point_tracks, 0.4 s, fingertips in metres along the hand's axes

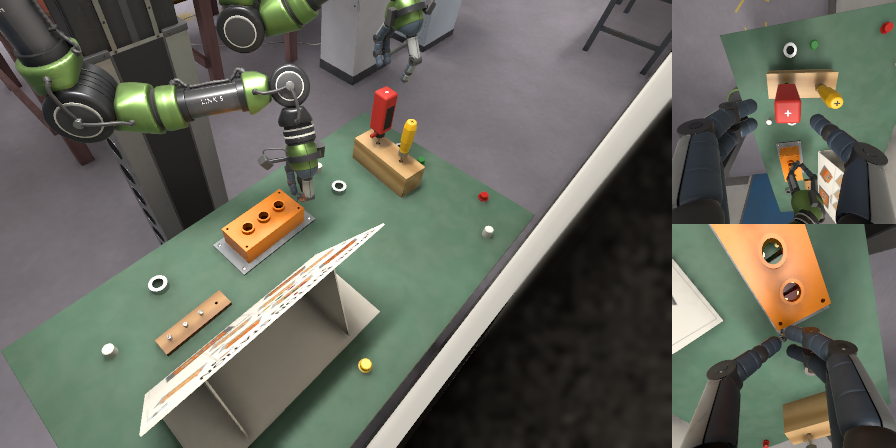R -78 -71 863, -9 56 83, -40 -78 48, 4, tips 0 -12 144, 12 9 146, -12 9 145. L 131 -352 877, -6 61 79, 55 68 -48, 58, tips 0 38 145, 12 -37 147, -12 -37 147. Base. Camera 1604, 6 -61 -79
0: (301.0, 152.6, 0.764)
1: (301.8, 194.9, 0.857)
2: (297.9, 186.9, 0.869)
3 thumb: (0.000, -0.012, 0.144)
4 index: (0.012, 0.009, 0.146)
5 middle: (-0.012, 0.009, 0.145)
10: (404.2, 10.5, 0.782)
11: (404.4, 74.7, 0.858)
12: (382.8, 57.7, 0.896)
13 thumb: (0.000, 0.038, 0.145)
14 index: (0.012, -0.037, 0.147)
15 middle: (-0.012, -0.037, 0.147)
base: (0.000, 0.000, 0.000)

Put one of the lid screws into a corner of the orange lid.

0: (300.8, 156.4, 0.769)
1: (301.6, 197.5, 0.864)
2: (298.1, 190.1, 0.874)
3 thumb: (0.000, -0.011, 0.144)
4 index: (0.012, 0.008, 0.146)
5 middle: (-0.012, 0.010, 0.145)
10: (403.8, 10.4, 0.781)
11: (404.2, 74.8, 0.857)
12: (382.5, 57.7, 0.895)
